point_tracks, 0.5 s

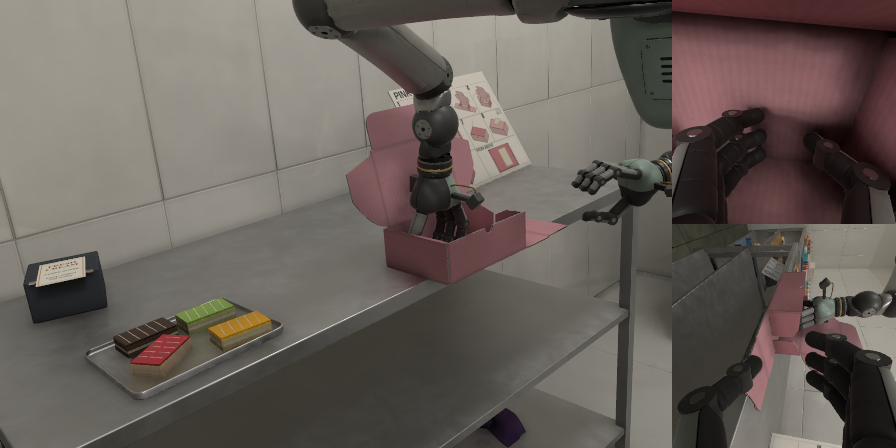R 481 -45 1197, -93 32 -18, -23 -89 -40, 43, tips 0 -32 145, 23 30 147, 0 29 147, -23 30 147. L 178 46 1147, 5 91 41, -76 31 -58, 36, tips 0 29 143, 23 -28 145, 0 -25 146, -23 -25 146. Base. Camera 1214, -10 -95 -29
0: (641.5, 179.6, 1.219)
1: (589.5, 214.2, 1.210)
2: (587.2, 184.2, 1.185)
3: (0.000, -0.032, 0.145)
4: (0.023, 0.030, 0.147)
5: (0.000, 0.029, 0.147)
6: (-0.023, 0.030, 0.147)
10: (433.5, 186.6, 1.097)
11: (422.4, 253.3, 1.130)
12: (443.0, 243.1, 1.163)
13: (0.000, 0.029, 0.143)
14: (0.023, -0.028, 0.145)
15: (0.000, -0.025, 0.146)
16: (-0.023, -0.025, 0.146)
base: (0.000, 0.000, 0.000)

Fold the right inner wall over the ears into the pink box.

0: (631.4, 235.9, 1.244)
1: (579.6, 269.0, 1.234)
2: (577.5, 240.3, 1.210)
3: (0.000, -0.031, 0.145)
5: (0.000, 0.030, 0.147)
10: (433.5, 194.1, 1.099)
11: (426.0, 258.7, 1.138)
12: (440.4, 251.2, 1.161)
13: (0.000, 0.022, 0.143)
14: (0.023, -0.025, 0.146)
15: (0.000, -0.024, 0.146)
16: (-0.023, -0.024, 0.146)
